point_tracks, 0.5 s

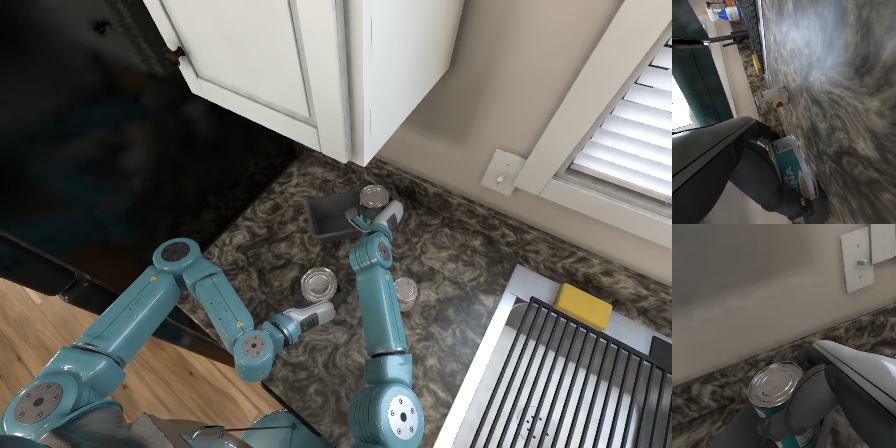R 101 -59 816, -31 -38 87, 91 -39 16, 68, tips 15 6 124, 21 89 126, 4 90 125. L -38 149 722, 1 -46 89, -99 9 6, 77, tips 15 -1 125, 22 -93 126, 5 -93 125. Camera 755, -8 -53 -84
0: (395.2, 217.0, 0.712)
1: (358.2, 206.9, 0.809)
2: (387.9, 194.2, 0.823)
3: (0.015, 0.006, 0.124)
4: (0.021, 0.089, 0.126)
5: (0.004, 0.090, 0.125)
10: (315.4, 325.5, 0.616)
11: (298.3, 288.4, 0.725)
12: (339.4, 285.2, 0.719)
13: (0.015, -0.001, 0.125)
14: (0.022, -0.093, 0.126)
15: (0.005, -0.093, 0.125)

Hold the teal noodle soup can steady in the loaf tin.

0: (395.5, 217.1, 0.711)
1: (361.1, 205.8, 0.810)
2: (385.6, 195.3, 0.821)
3: (0.016, 0.025, 0.123)
4: (0.020, 0.079, 0.126)
5: (0.004, 0.083, 0.125)
10: (315.6, 297.5, 0.616)
11: (292.0, 269.6, 0.720)
12: (326.3, 261.8, 0.728)
13: (0.016, -0.029, 0.124)
14: (0.021, -0.075, 0.126)
15: (0.004, -0.084, 0.125)
